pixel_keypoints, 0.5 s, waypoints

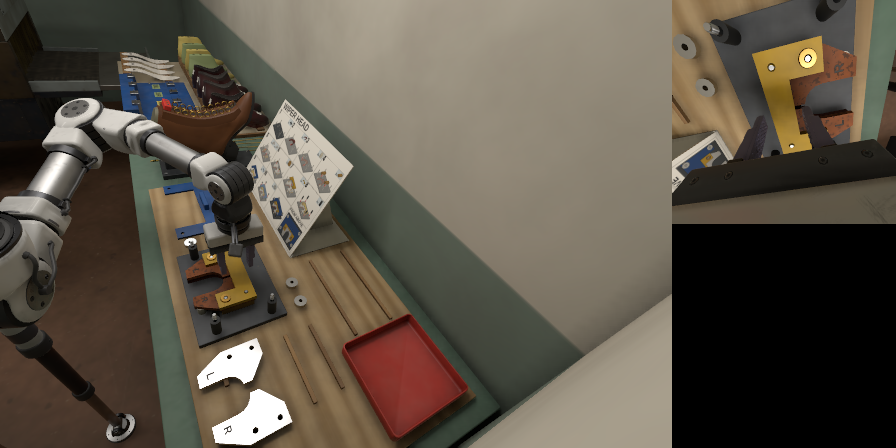R -228 92 715, -15 75 65, -86 22 -46, 50. Base. Camera 649, 15 -75 -65

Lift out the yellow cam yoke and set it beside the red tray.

R398511521415561518386574519 B500500500
